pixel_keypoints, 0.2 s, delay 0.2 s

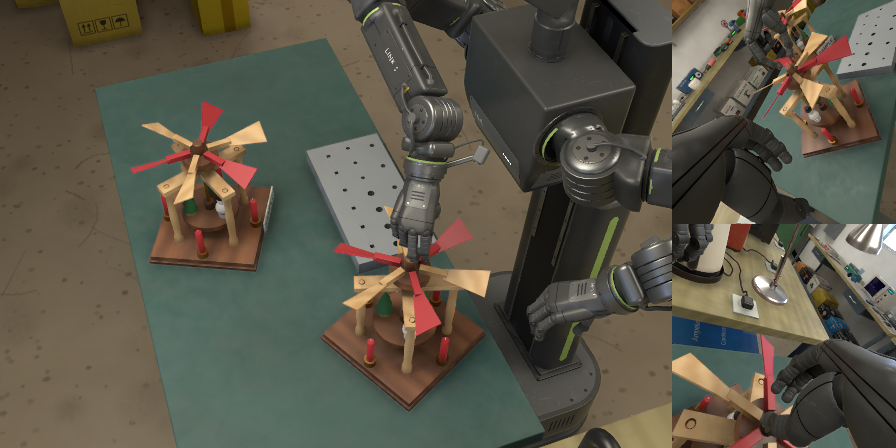R 136 38 1252, 9 68 73, -34 71 -62, 17, tips 13 24 104, 20 53 105, 5 54 104, -8 33 55, -18 33 50. L 320 143 1156, 1 66 76, 96 20 -19, 36, tips 12 -15 104, 18 -63 105, 3 -64 105, -10 -64 102, -23 -66 92. Base. Camera 1233, -1 -66 -75

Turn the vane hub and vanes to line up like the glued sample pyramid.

R601467501600531504593561502t499498501i500503501m501503501r499500501l501500500 L739572500743655500700641500t500500500i500500500m500500500r500499500 B500500500
